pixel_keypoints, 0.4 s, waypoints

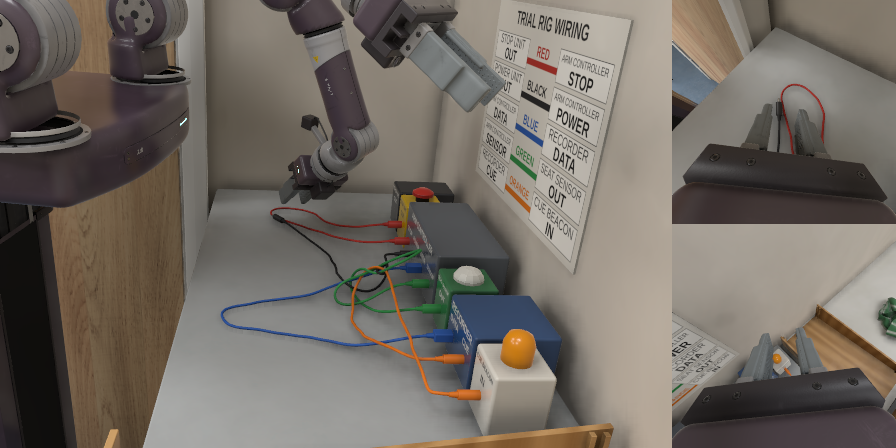R 130 -123 569, 66 73 -17, -52 29 -80, 34. L -81 -56 1216, -50 38 78, 83 -2 55, 34. Base. Camera 483, 6 -92 -38

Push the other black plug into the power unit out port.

R552167500650293500630303500 L480438521458462521436469519 B500500500
